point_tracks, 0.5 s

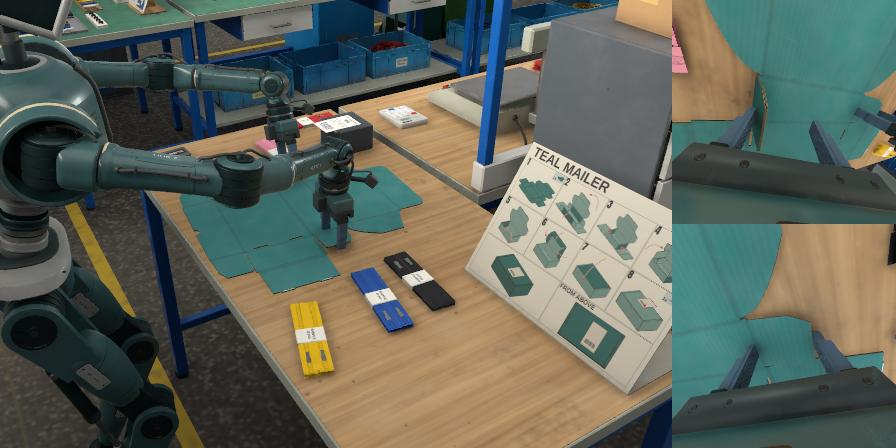R -6 23 1530, -2 83 56, 41 52 -75, 75. L -117 -146 1708, 17 96 23, 38 16 -91, 75. Base. Camera 849, -1 -85 -53
0: (333.1, 187.9, 1.463)
1: (324.1, 222.1, 1.566)
2: (341.1, 244.1, 1.495)
10: (280.5, 119.0, 1.680)
11: (295.3, 167.3, 1.664)
12: (283.4, 164.4, 1.751)
base: (0.000, 0.000, 0.000)

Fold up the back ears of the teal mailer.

0: (338.1, 191.2, 1.441)
1: (324.3, 215.9, 1.554)
2: (341.0, 244.5, 1.496)
10: (287.4, 136.8, 1.663)
11: (301.4, 186.6, 1.658)
12: (288.8, 180.0, 1.742)
